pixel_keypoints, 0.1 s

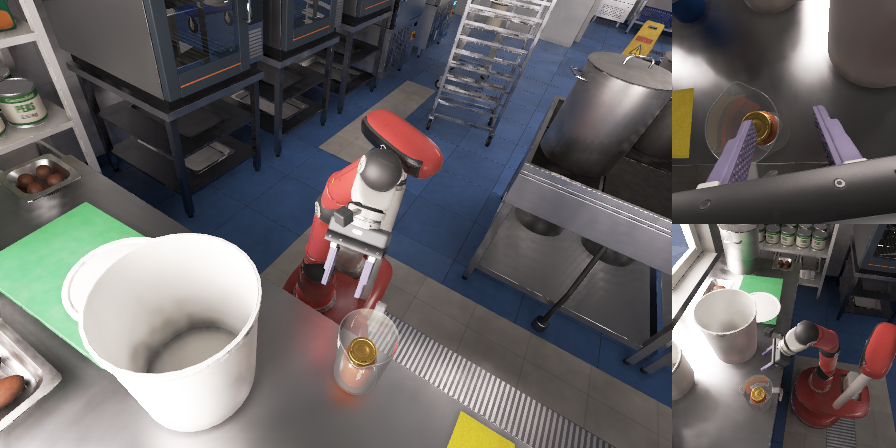R 13 113 710, -30 94 15, -91 -33 25, 56. Camera 829, 12 -70 -70

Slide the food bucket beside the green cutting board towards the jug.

R506468499495568479464543488
